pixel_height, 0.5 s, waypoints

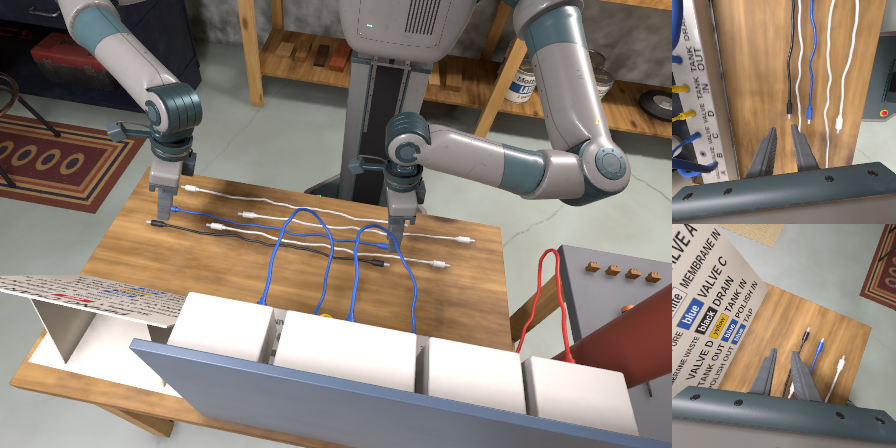R -319 661 513, -31 95 -6, -10 3 99, 26. L 165 689 468, 8 99 -13, 3 13 99, 26. Base. Camera 800, 5 80 59, 100 -6 0

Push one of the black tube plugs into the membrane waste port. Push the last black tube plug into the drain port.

R150208064504531503500 L377249062511513468500 B500500500
